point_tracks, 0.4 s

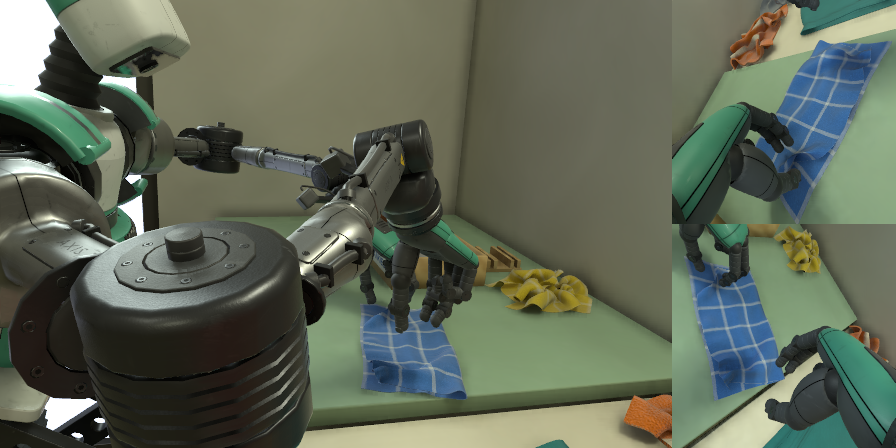R 98 111 644, -13 97 19, 73 -4 68, 40, tips 15 19 124, 23 74 125, 7 74 125, -10 40 66, -21 39 60. L 76 121 871, 0 97 23, -82 -13 56, 28, tips 15 -26 124, 24 -69 125, 7 -69 125, -10 -41 66, -22 -39 60. Base. Camera 377, 4 -96 -26
0: (432.9, 217.9, 0.621)
1: (400.3, 319.7, 0.624)
2: (431.7, 311.9, 0.665)
3: (0.015, 0.019, 0.124)
4: (0.023, 0.074, 0.125)
5: (0.007, 0.074, 0.125)
6: (-0.010, 0.040, 0.066)
7: (-0.021, 0.039, 0.060)
10: (383.3, 225.7, 0.843)
11: (369.3, 294.8, 0.884)
12: (394.9, 300.9, 0.857)
13: (0.015, -0.026, 0.124)
14: (0.024, -0.069, 0.125)
15: (0.007, -0.069, 0.125)
16: (-0.010, -0.041, 0.066)
17: (-0.022, -0.039, 0.060)
base: (0.000, 0.000, 0.000)

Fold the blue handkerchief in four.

0: (433.0, 218.0, 0.621)
1: (400.3, 319.9, 0.623)
2: (431.9, 312.0, 0.664)
10: (383.2, 234.8, 0.846)
11: (369.2, 303.2, 0.887)
12: (395.0, 309.6, 0.861)
13: (0.015, -0.025, 0.124)
17: (-0.021, -0.039, 0.059)
